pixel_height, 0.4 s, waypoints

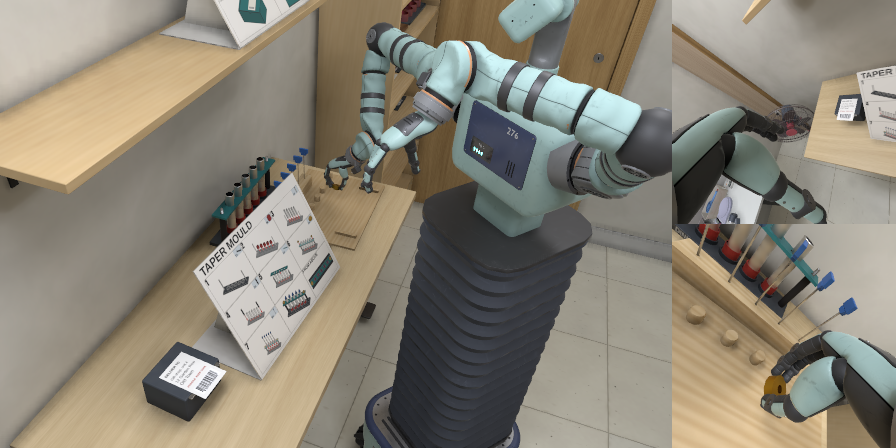R 48 994 1483, 0 100 0, -86 0 50, 21, tips 13 22 104, 20 54 105, 6 57 105. L 117 515 802, 0 100 0, 86 0 51, 81, tips 13 10 103, 18 -89 104, 3 -90 105. Base. Camera 1067, 3 61 79, 100 -5 0

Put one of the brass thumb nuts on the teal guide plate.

R306166180501455498485t501513497i499494498m500492497 L391176551500500500500 B500500500
